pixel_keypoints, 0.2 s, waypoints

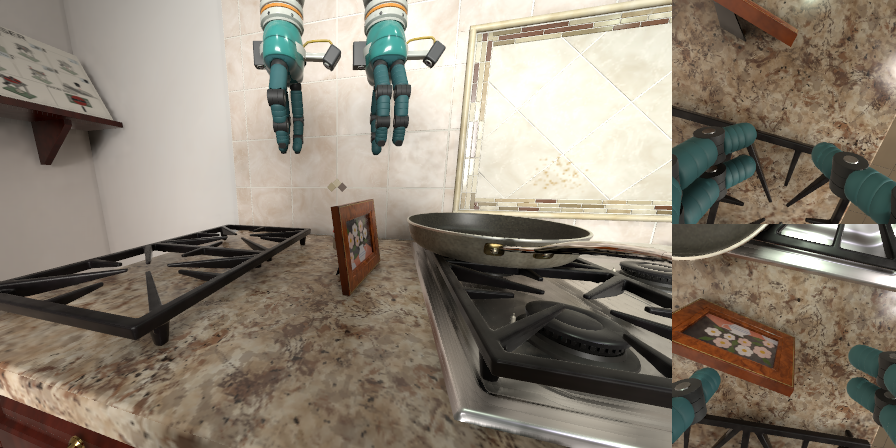R 72 -129 347, 1 98 18, 0 18 -98, 82, tips 0 -50 146, 12 49 147, -12 49 147. L -76 -130 347, 0 98 18, 0 18 -98, 35, tips 0 27 145, 12 -26 147, -12 -26 147. Base. Head 0 10. Camera 188, 0 -98 -18

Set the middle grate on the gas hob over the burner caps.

R547245499539382505554362491t500499500i500501500m500501500 L447244499446367492454378505t500501500i500500500m500500500 B508536488
